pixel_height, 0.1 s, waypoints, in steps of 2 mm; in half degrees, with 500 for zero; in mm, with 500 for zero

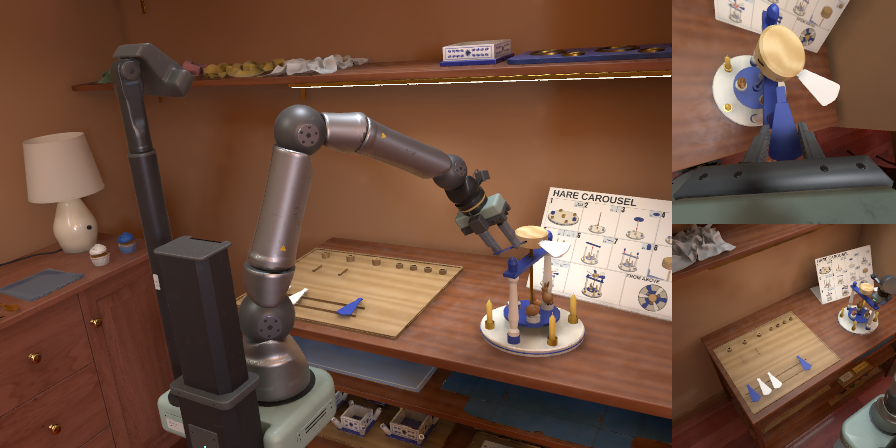R 333 540 1349, 55 84 3, 72 -45 -54, 39. Camera 1594, -3 32 95, 100 10 0

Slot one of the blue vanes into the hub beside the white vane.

R505245527501499500461
